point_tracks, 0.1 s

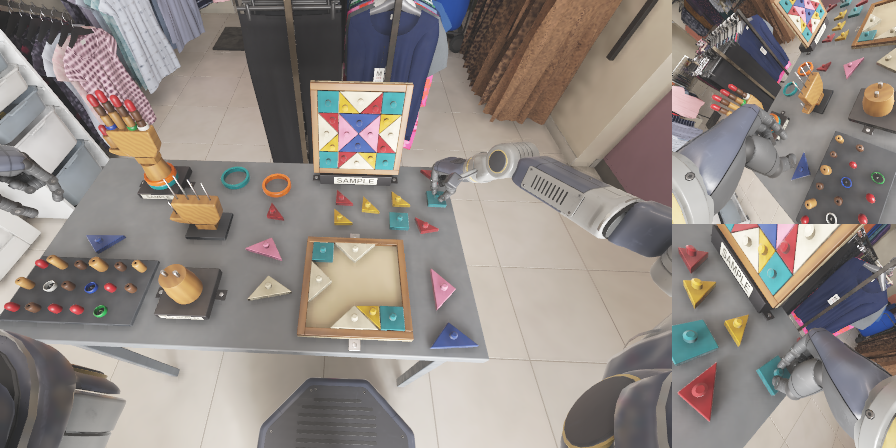R 272 -83 779, 0 57 82, -43 -74 51, 5, tips 15 30 124, 16 57 126, 6 44 74, -10 40 66, -21 40 59. L -514 -37 510, 0 58 82, -60 65 -46, 14, tips 15 -27 124, 15 -68 125, 7 -44 74, -10 -40 66, -21 -39 59. Base. Head 2 55. Camera 618, 0 -57 -82
0: (451.5, 158.2, 0.681)
1: (439.4, 195.3, 0.773)
2: (433.7, 188.8, 0.786)
3: (0.015, 0.030, 0.124)
4: (0.016, 0.057, 0.126)
5: (0.006, 0.044, 0.074)
6: (-0.010, 0.040, 0.066)
7: (-0.021, 0.040, 0.059)
10: (-28.5, 148.1, 0.412)
11: (30.9, 208.2, 0.502)
12: (51.8, 196.1, 0.518)
13: (0.015, -0.027, 0.124)
14: (0.015, -0.068, 0.125)
15: (0.007, -0.044, 0.074)
16: (-0.010, -0.040, 0.066)
17: (-0.021, -0.039, 0.059)
base: (0.000, 0.000, 0.000)
head: (0.033, 0.957)

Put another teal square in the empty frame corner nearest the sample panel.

0: (451.5, 159.1, 0.682)
1: (438.9, 195.5, 0.775)
2: (434.4, 190.3, 0.785)
3: (0.016, 0.044, 0.121)
4: (0.017, 0.047, 0.122)
5: (0.006, 0.044, 0.071)
6: (-0.010, 0.040, 0.063)
7: (-0.021, 0.040, 0.056)
10: (-28.4, 147.9, 0.412)
11: (30.9, 208.1, 0.502)
12: (51.9, 196.0, 0.518)
13: (0.015, -0.026, 0.124)
